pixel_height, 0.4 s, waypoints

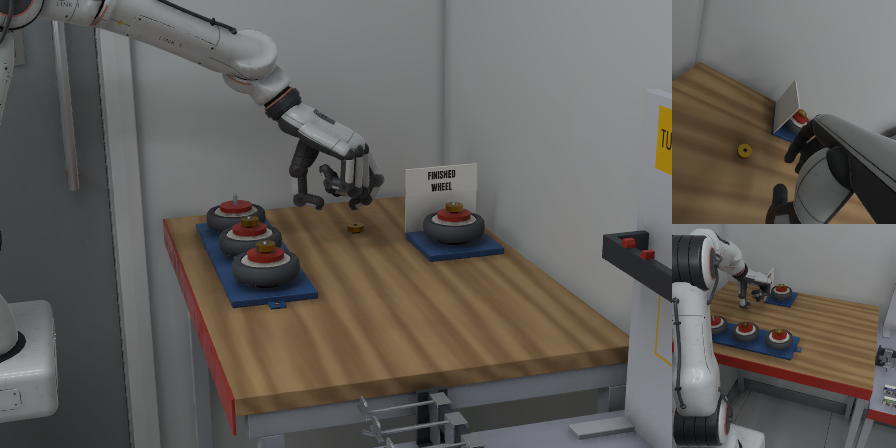R -10 527 1757, 0 100 -3, 100 -1 -8, 23, tips 24 36 154, 24 98 157, 9 62 105, -14 57 94, -31 55 85. Base. Camera 590, -1 30 95, 100 2 0

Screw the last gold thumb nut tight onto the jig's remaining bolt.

R352211046503450501499t500500500i500500500m500500499r500500500l500500500 B500500500
